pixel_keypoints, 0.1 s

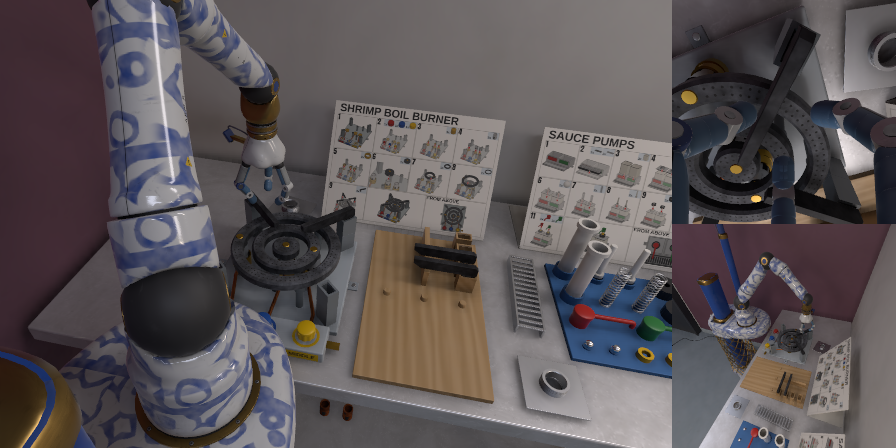R -153 -66 943, -5 76 65, 87 -29 41, 46, tips 0 -31 147, 27 15 147, -28 16 147. Base. Camera 701, 6 -78 -62

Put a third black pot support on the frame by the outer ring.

R455381488442456495469452482t500500500i500500500m500500500 B500500500
